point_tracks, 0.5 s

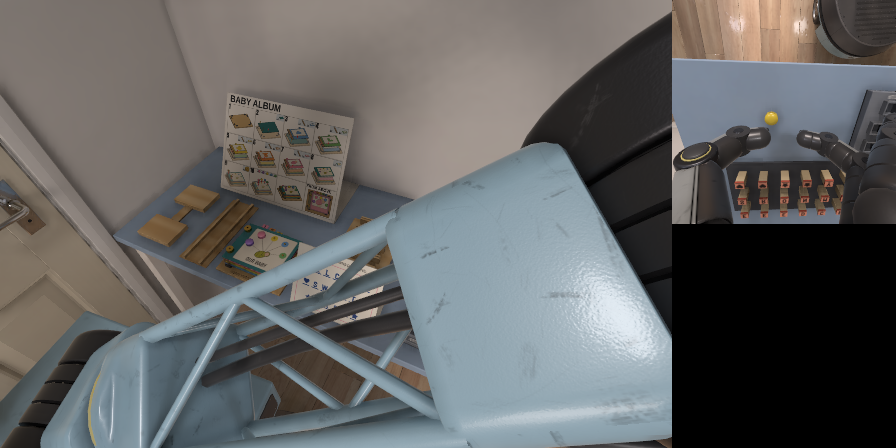R 416 275 664, 0 68 74, -89 -34 30, 31, tips 0 -28 158, 30 125 157, 0 26 160, -30 124 157. Base. Camera 1540, -4 -68 -73
0: (584.5, 339.2, 0.575)
1: (565.4, 371.9, 0.656)
2: (536.9, 359.8, 0.672)
3: (0.000, -0.028, 0.158)
4: (0.030, 0.125, 0.157)
5: (0.000, 0.026, 0.160)
6: (-0.030, 0.124, 0.157)
base: (0.000, 0.000, 0.000)

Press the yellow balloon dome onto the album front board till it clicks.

0: (595.2, 345.7, 0.568)
1: (575.6, 377.7, 0.649)
2: (546.2, 366.0, 0.664)
